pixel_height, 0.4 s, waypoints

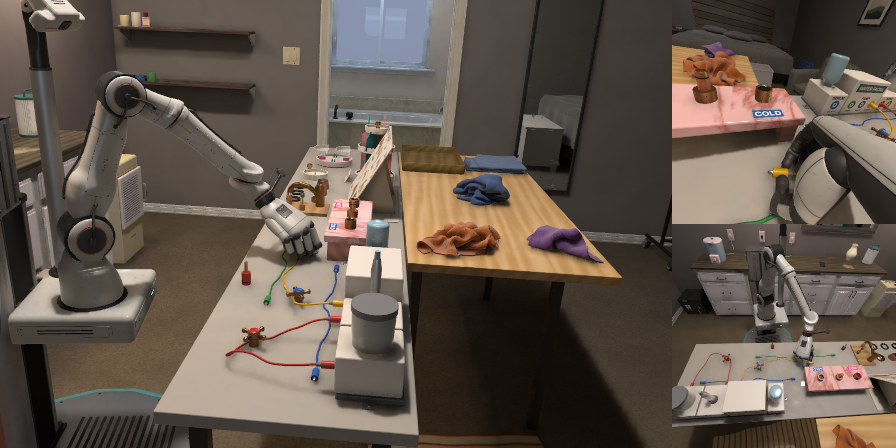R -64 674 1611, 24 93 28, 75 0 -66, 2, tips 25 48 154, 25 83 157, 9 61 105, -14 57 94, -31 55 84. Base. Camera 672, 1 34 94, 100 -4 0

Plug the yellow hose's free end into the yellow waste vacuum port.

R305251002500500500498t502514494i503487493m500499495r500500496l501501496 B500500500
